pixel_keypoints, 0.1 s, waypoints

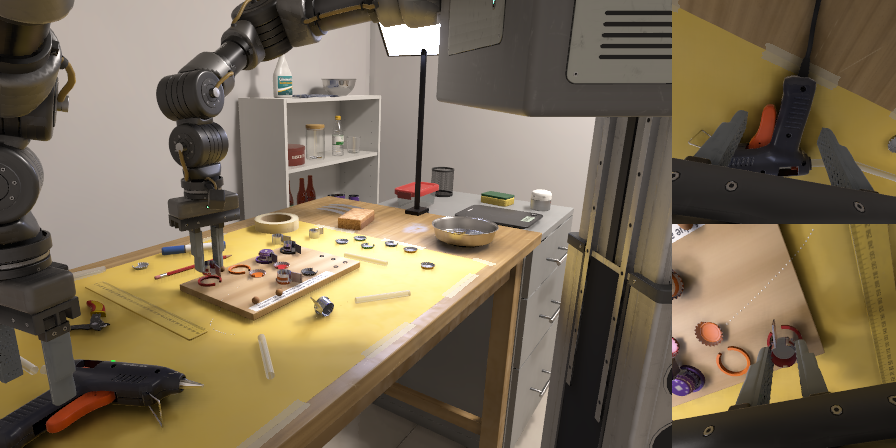R -226 68 864, 0 96 28, -74 19 -64, 25. L -310 159 501, 0 96 27, -90 -12 42, 75. Base. Camera 357, 0 -96 -28

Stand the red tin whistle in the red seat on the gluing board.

R369472506383566504363574508 L180566499 B501500500
